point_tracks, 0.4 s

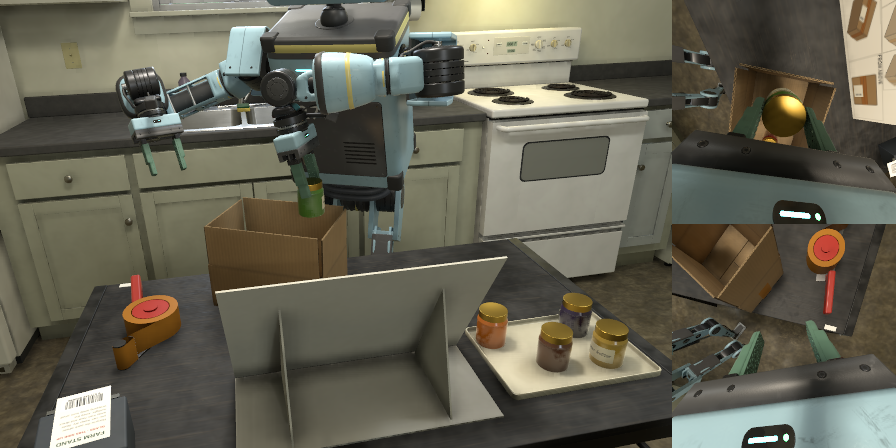R -396 -133 1222, 30 95 -1, -80 25 -54, 60. L -53 -77 1076, 26 91 31, -31 38 -87, 54. Base. Camera 1362, -3 -92 -39
0: (152.2, 118.1, 1.222)
1: (183.5, 163.4, 1.243)
2: (150.4, 169.8, 1.200)
10: (293.0, 130.2, 1.039)
11: (303.1, 192.0, 1.044)
12: (315.8, 180.6, 1.108)
base: (0.000, 0.000, 0.000)

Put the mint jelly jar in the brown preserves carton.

0: (152.5, 118.1, 1.222)
1: (183.8, 163.4, 1.243)
2: (150.7, 169.8, 1.200)
10: (301.5, 175.0, 1.072)
11: (311.8, 233.8, 1.080)
12: (322.2, 222.5, 1.136)
